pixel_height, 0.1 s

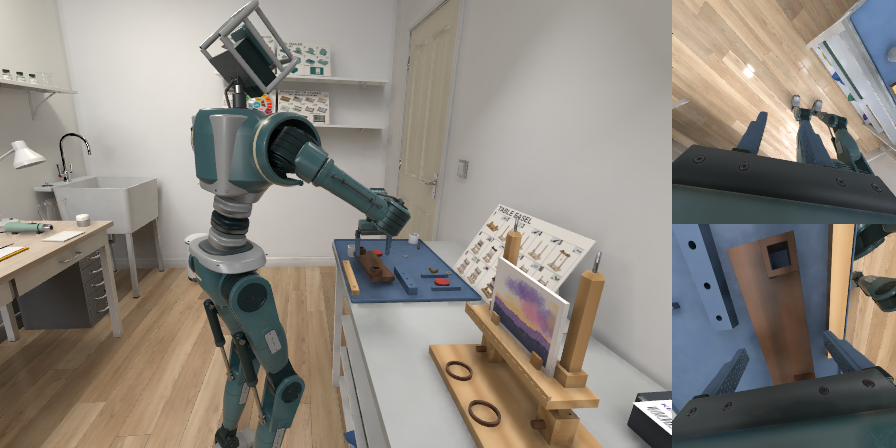R 150 435 1159, 0 100 0, -98 0 -20, 104. L -261 217 1448, -1 100 -1, 65 0 -76, 46. Base. Camera 514, 1 28 96, 100 -3 0

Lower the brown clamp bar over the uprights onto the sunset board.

R372251077 L273177297 B500500500
